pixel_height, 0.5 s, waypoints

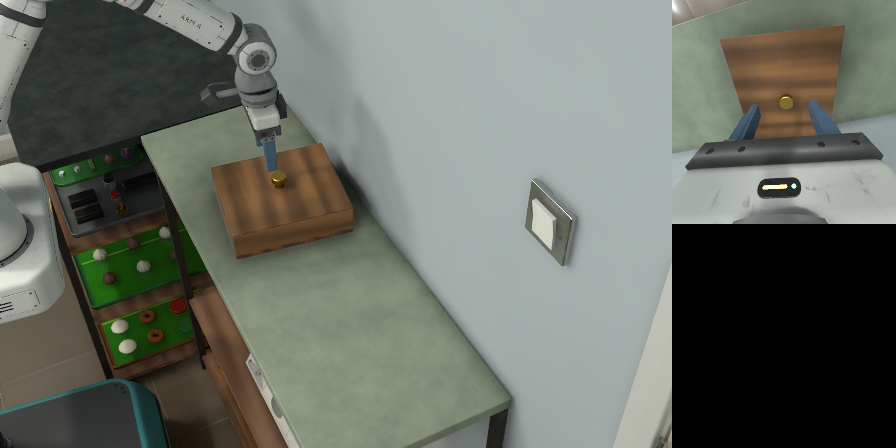R -172 1026 1294, 1 100 0, -30 0 96, 70. Base. Camera 1186, -3 68 73, 100 4 0

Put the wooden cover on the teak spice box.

R248142194500500500500 B500500500
